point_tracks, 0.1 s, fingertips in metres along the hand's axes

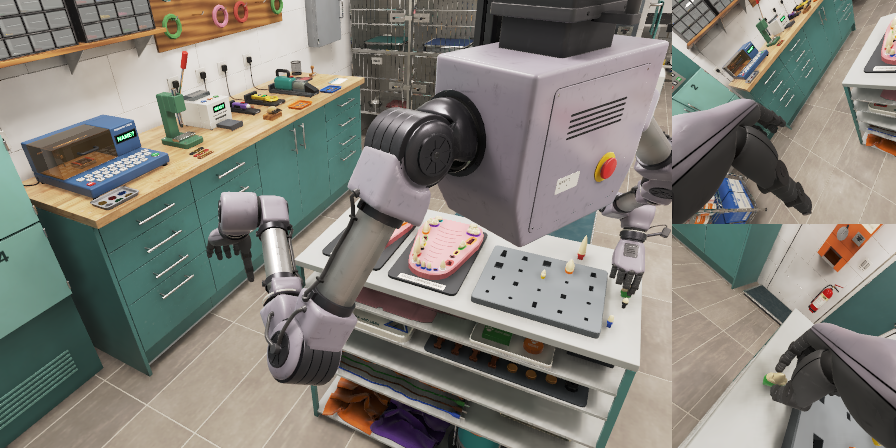R 838 184 1324, 5 85 52, -42 49 -76, 9, tips 15 29 124, 22 62 126, 5 43 74, -11 40 66, -27 38 59. L -222 93 1073, 5 85 52, 52 42 -74, 96, tips 15 12 123, 26 -105 124, 5 -106 125, -16 -106 122, -40 -102 103. Base. Camera 922, -5 -85 -52
0: (638.1, 252.8, 1.262)
1: (625.8, 284.1, 1.335)
2: (626.4, 290.0, 1.313)
3 thumb: (0.015, 0.029, 0.124)
4 index: (0.022, 0.062, 0.126)
5 middle: (0.005, 0.043, 0.074)
6 ring: (-0.011, 0.040, 0.066)
7 little: (-0.027, 0.038, 0.059)
10: (231.4, 218.9, 1.011)
11: (249.6, 275.5, 1.030)
12: (231.3, 251.4, 1.117)
13 thumb: (0.015, 0.012, 0.123)
14 index: (0.026, -0.105, 0.124)
15 middle: (0.005, -0.106, 0.125)
16 ring: (-0.016, -0.106, 0.122)
17 little: (-0.040, -0.102, 0.103)
base: (0.000, 0.000, 0.000)

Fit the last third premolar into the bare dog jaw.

0: (637.7, 253.5, 1.263)
1: (625.6, 285.2, 1.335)
2: (626.1, 290.1, 1.316)
3 thumb: (0.015, 0.032, 0.124)
4 index: (0.022, 0.057, 0.126)
5 middle: (0.005, 0.044, 0.073)
6 ring: (-0.012, 0.040, 0.066)
10: (231.5, 218.9, 1.011)
11: (249.7, 275.5, 1.030)
12: (231.4, 251.4, 1.117)
